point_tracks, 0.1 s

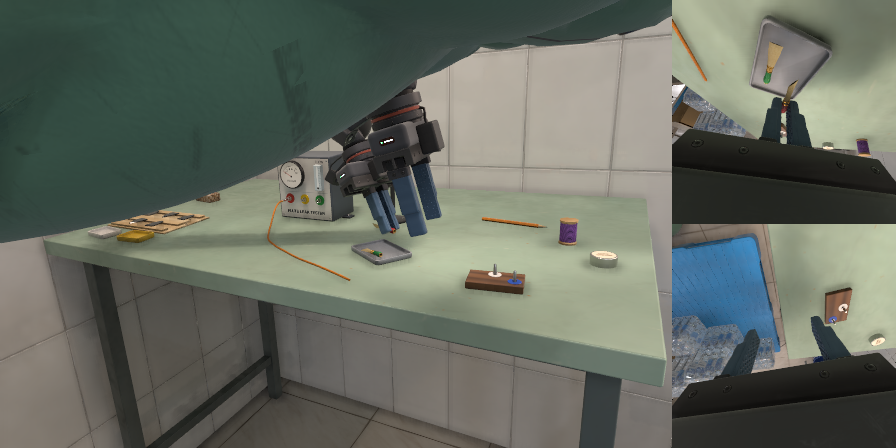R 113 -9 601, 30 94 15, 41 -27 87, 68. L 94 3 842, 34 93 -16, 82 -20 54, 8. Camera 294, -6 -96 -27
0: (397.9, 124.0, 0.583)
1: (414.9, 225.5, 0.563)
2: (432.2, 207.6, 0.640)
10: (364.0, 163.7, 0.862)
11: (393.6, 223.2, 0.850)
12: (381.5, 226.5, 0.835)

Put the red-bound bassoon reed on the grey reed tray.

0: (397.9, 124.0, 0.583)
1: (414.9, 225.5, 0.563)
2: (432.2, 207.5, 0.640)
10: (363.9, 166.1, 0.862)
11: (392.9, 225.7, 0.850)
12: (381.9, 228.7, 0.836)
